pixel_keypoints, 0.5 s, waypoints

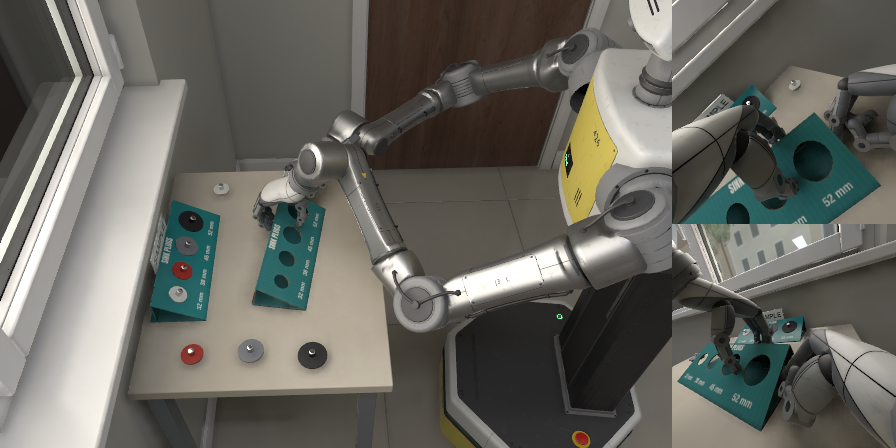R -87 -46 1413, -10 99 -7, -98 -11 -19, 0, tips 22 47 87, 19 50 134, 7 47 80, -11 43 72. L -116 -10 1344, 7 67 74, 97 12 -20, 52, tips 13 -17 134, 25 -86 135, 7 -84 136, -11 -82 131. Base. Camera 1838, -1 -66 -75

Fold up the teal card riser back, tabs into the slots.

R468402507468477508460475508t501500500i500496498m500500499r500500501 L442440505461499507437494504t500494500i501509501m500510500r500511499 B500500500
